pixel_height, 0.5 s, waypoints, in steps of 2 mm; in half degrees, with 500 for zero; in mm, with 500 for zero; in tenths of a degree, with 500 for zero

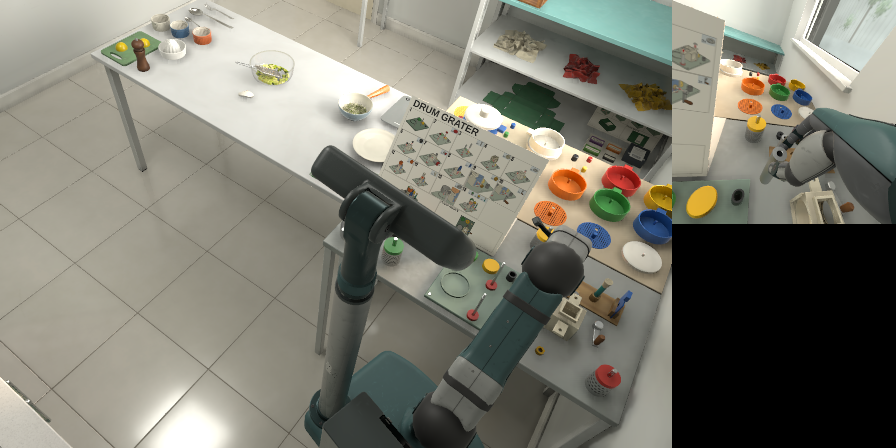R 679 1096 828, -14 94 31, 90 -1 43, 7, tips 15 32 124, 16 64 125, 7 44 63. Base. Camera 2150, 6 78 63, 100 -7 0

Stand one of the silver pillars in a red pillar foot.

R517243543501488501493t501506498i500495499m500500500
